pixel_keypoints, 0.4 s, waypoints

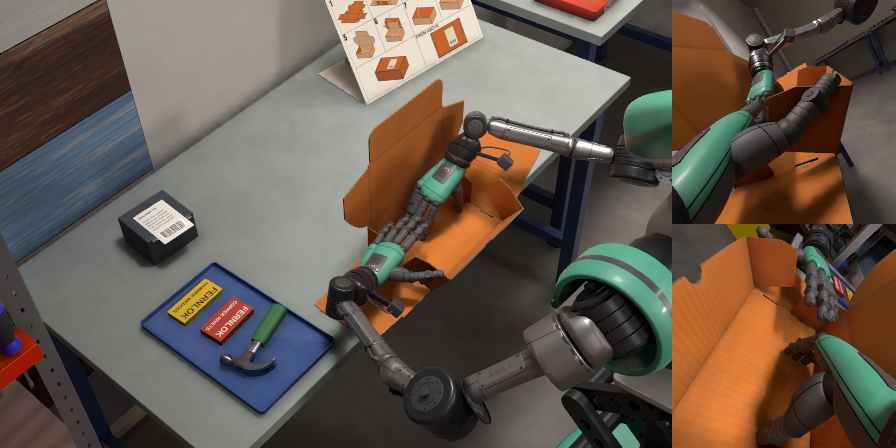R 223 -6 1893, 4 71 70, -75 48 -45, 96, tips 15 -10 123, 22 106 124, 4 106 125, -13 107 121, -28 104 102. L 146 95 1800, 45 27 85, -36 93 -10, 77, tips 111 -57 55, 27 -143 97, 4 -154 102, -18 -145 97, -41 -122 86. Base. Camera 2140, -6 -71 -70

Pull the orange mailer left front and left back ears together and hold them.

R604438505620481504587519507t500502501i500500500m501489502r500500500l500500500 L548550505564608503579535506t505508493i500499499m500500500r500500500l498503503 B500500500
